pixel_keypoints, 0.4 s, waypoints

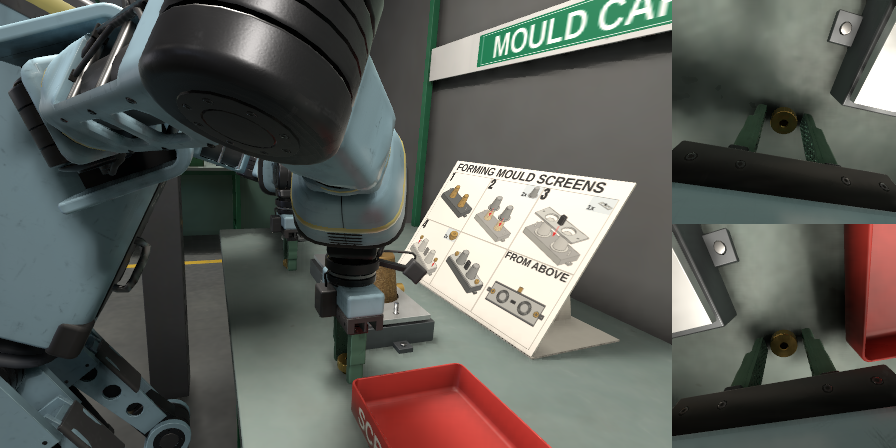R 16 189 534, -3 97 23, 30 23 -93, 44. L -110 90 930, -3 97 23, 30 23 -93, 43. Base. Camera 318, 4 -97 -23

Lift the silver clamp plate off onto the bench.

R514573497 L454472497456552500451541493 B500500500
